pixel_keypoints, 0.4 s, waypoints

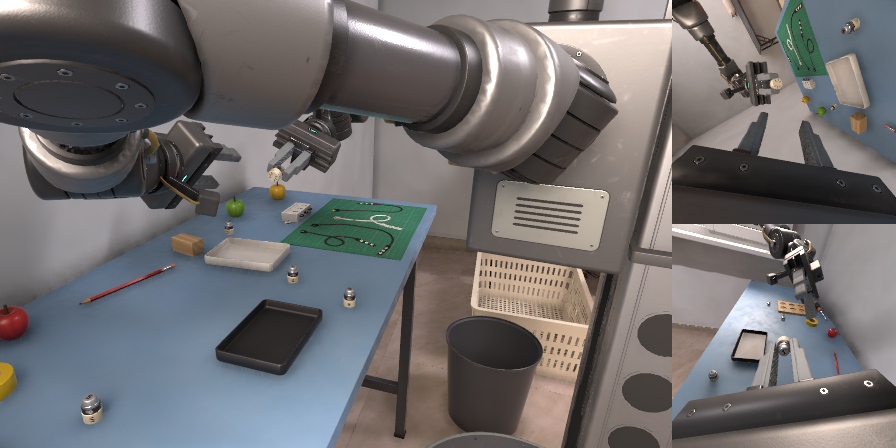R -92 -91 748, -40 56 -72, -87 -48 12, 18. L -169 -81 658, 33 -8 94, -67 68 30, 45. Base. Camera 370, 0 -94 -35

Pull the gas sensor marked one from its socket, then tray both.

R460376506429401487419391487 L347428576392422557412385541
